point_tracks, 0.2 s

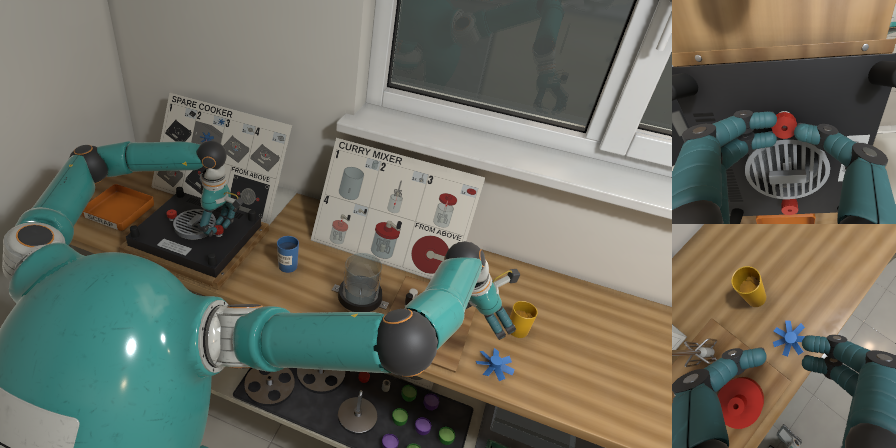R 347 207 1200, 45 59 67, 28 62 -74, 35, tips 0 -26 129, 12 26 131, -12 26 131. L -320 14 1506, -6 78 62, -49 52 -70, 17, tips 0 19 130, 12 -15 131, -12 -15 131. Base. Camera 1043, 6 -78 -63
0: (480.2, 290.4, 1.120)
1: (489.2, 309.5, 1.220)
2: (501.7, 328.2, 1.180)
3: (0.000, -0.026, 0.129)
4: (0.012, 0.026, 0.131)
5: (-0.012, 0.026, 0.131)
10: (214.1, 192.2, 1.431)
11: (213.0, 231.7, 1.493)
12: (221.7, 224.6, 1.519)
13: (0.000, 0.019, 0.130)
14: (0.012, -0.015, 0.131)
15: (-0.012, -0.015, 0.131)
base: (0.000, 0.000, 0.000)

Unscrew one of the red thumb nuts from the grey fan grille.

0: (480.1, 290.3, 1.120)
1: (489.1, 309.4, 1.220)
2: (501.7, 328.2, 1.180)
10: (214.2, 192.4, 1.430)
11: (216.9, 230.8, 1.497)
12: (218.1, 225.6, 1.514)
13: (0.000, 0.005, 0.122)
14: (0.012, -0.003, 0.124)
15: (-0.012, -0.003, 0.124)
